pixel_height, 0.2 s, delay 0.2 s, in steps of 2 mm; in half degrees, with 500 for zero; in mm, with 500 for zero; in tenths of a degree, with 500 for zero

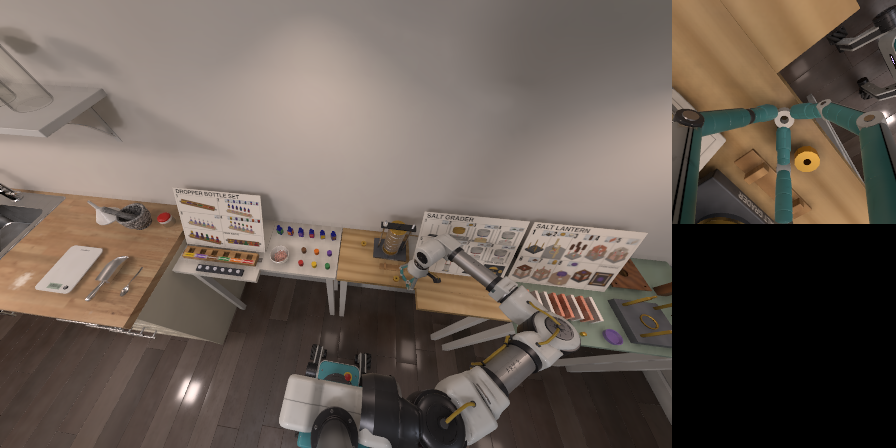R 327 1005 368, 0 100 0, -96 0 -26, 15, tips 0 -14 198, 12 7 199, -12 7 199. Base. Camera 1876, 0 82 57, 100 1 0

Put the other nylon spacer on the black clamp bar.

R410273464500499500485t500509497i485491494m514493495 B500500500
